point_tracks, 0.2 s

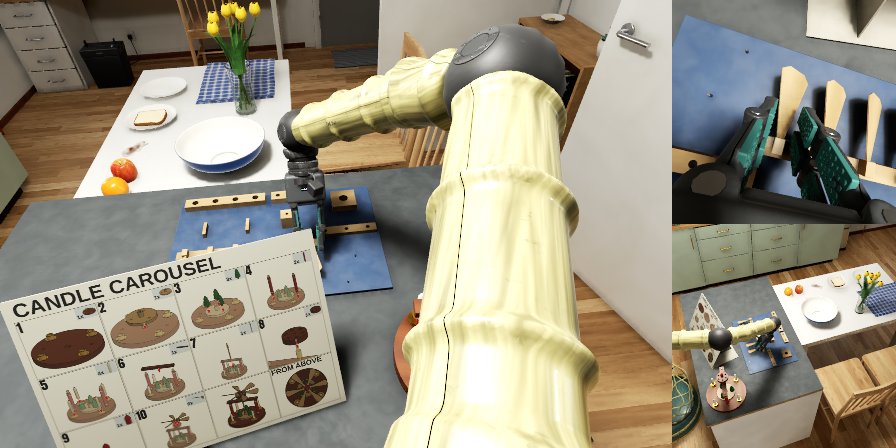R -54 35 906, 8 96 28, -99 10 -5, 26. Base. Camera 698, -4 -73 -69
0: (304.0, 184.4, 0.873)
1: (320.4, 238.0, 0.908)
2: (299.1, 240.2, 0.905)
base: (0.000, 0.000, 0.000)

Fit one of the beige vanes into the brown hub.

0: (304.2, 184.5, 0.872)
1: (316.5, 238.5, 0.907)
2: (303.1, 239.9, 0.905)
